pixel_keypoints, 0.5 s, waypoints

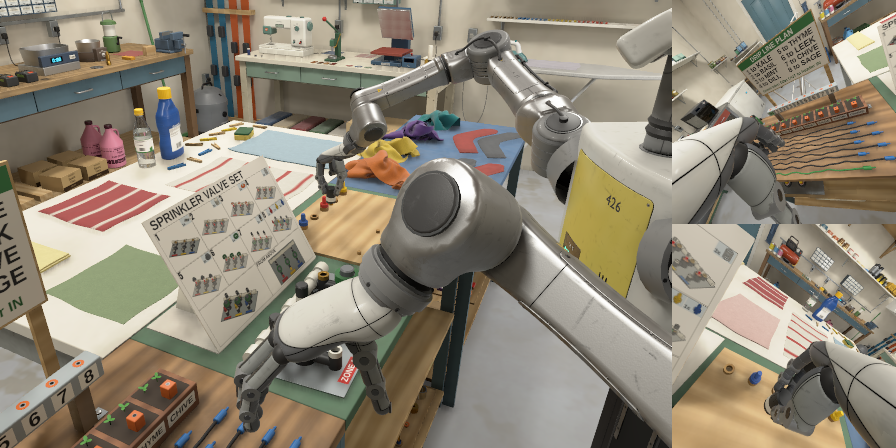R -14 -96 1479, -1 89 46, -81 -28 52, 18, tips 16 32 134, 26 66 136, 6 67 135, -11 46 60. L -16 169 518, 0 89 46, 100 -1 3, 104, tips 9 10 133, 25 -112 135, 7 -113 135, -11 -113 131. Base. Camera 1567, 1 -89 -46

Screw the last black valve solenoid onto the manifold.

R489428366493497376485495366t502528490i497484494m500486494r500499501 L481606499545756500419761499
